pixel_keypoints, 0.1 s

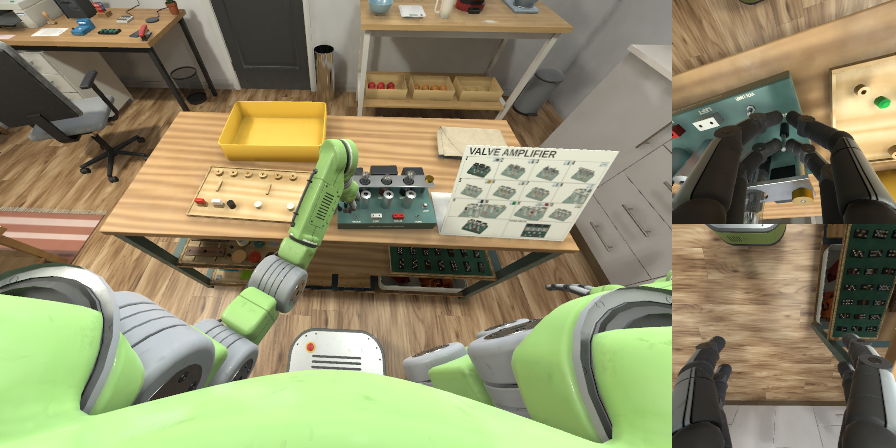R 600 235 569, 0 52 86, 1 -86 52, 126, tips 18 -74 147, 18 74 147, -18 74 147, -18 -74 147. L 27 -65 747, 9 34 93, -94 -28 19, 3, tips 18 9 147, 18 -10 146, -18 -10 147, -18 10 146. Base. Camera 1477, 0 -52 -86

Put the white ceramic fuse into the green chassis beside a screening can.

R785622501i500500500m500500500r500500500 L507435510503466502512470500t500500500i500499500m500502498r500499500
